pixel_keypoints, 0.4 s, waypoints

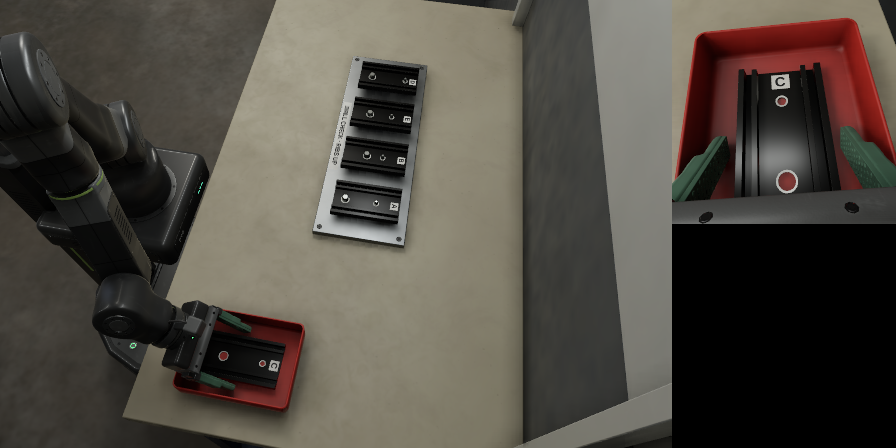R -179 235 913, 65 48 58, -19 85 -49, 94. Base. Camera 929, 0 -50 -87

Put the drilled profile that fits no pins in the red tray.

R324617417396612426376710421 B500500500
